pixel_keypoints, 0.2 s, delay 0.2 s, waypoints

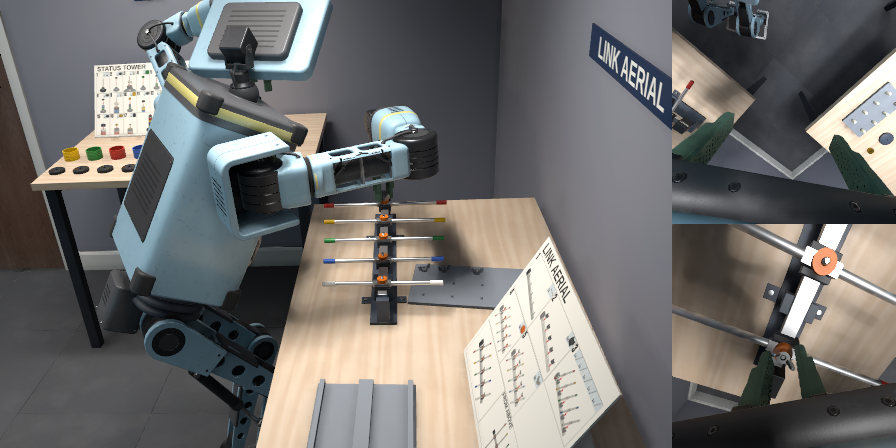R 130 -79 1793, 7 89 46, -86 29 -42, 25. L -216 -406 1893, 7 89 46, -43 -39 81, 110. Base. Camera 1628, -7 -89 -46

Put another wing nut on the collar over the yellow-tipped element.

R547385492554444492543450494 L419225500 B500500500
